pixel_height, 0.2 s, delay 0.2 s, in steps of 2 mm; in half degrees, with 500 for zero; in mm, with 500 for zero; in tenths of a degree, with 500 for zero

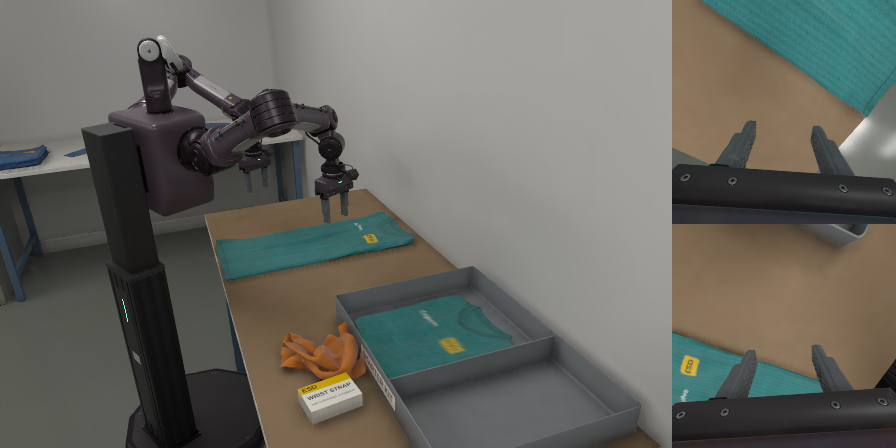R -31 615 1463, 0 100 0, -72 0 -70, 60. L -324 663 1882, 0 100 1, -71 0 -70, 61. Base. Camera 1645, -2 40 92, 100 5 0

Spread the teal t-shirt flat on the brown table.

R335214515 L256185491 B539529377
